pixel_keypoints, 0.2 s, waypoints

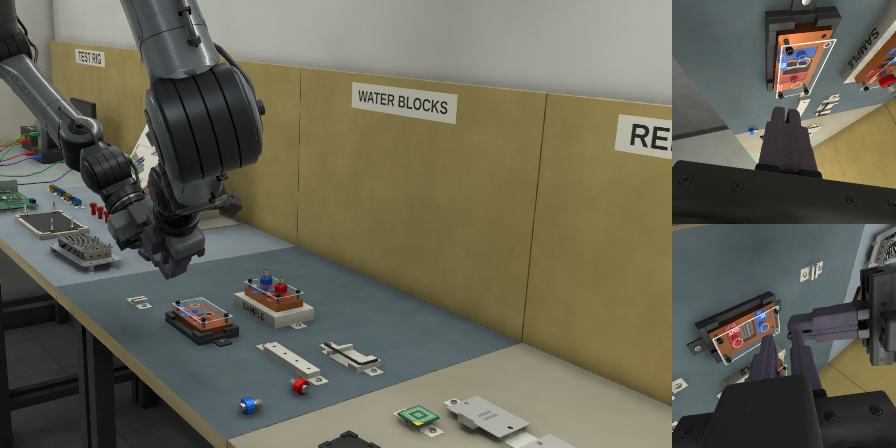R -261 63 1220, -20 55 81, -56 -74 37, 17. L -279 75 1270, 57 81 -17, 78 -46 43, 2. Base. Camera 505, 3 -97 -25

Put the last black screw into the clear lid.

R341504505345573507332548505 L295483496338563494329570495 B500500500
